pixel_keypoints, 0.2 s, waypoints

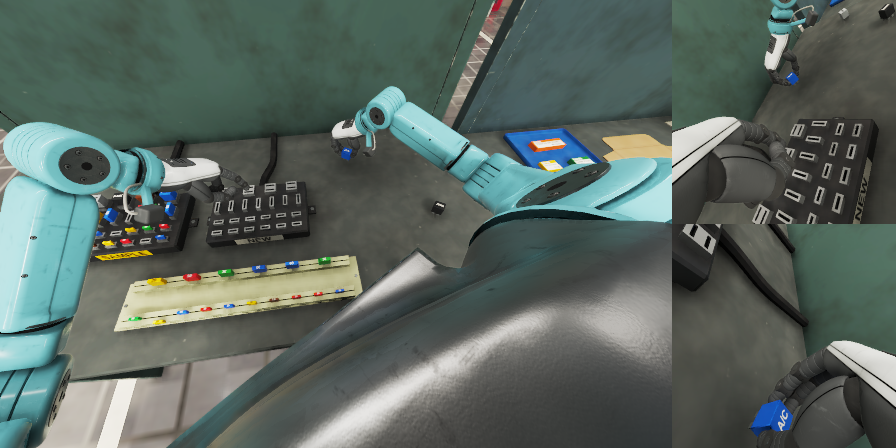R 33 -227 704, 11 32 94, -88 -41 24, 23, tips 15 27 124, 24 64 126, 7 65 125. L -237 -39 459, 0 54 84, -46 75 -48, 0, tips 33 -78 95, 29 -110 122, 6 -40 64. Base. Camera 528, 0 -54 -84

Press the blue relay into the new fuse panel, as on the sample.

R504356477511402480504396478t502519495i499490497m500493497 Lt500500500i500500500m500500500 B500500500
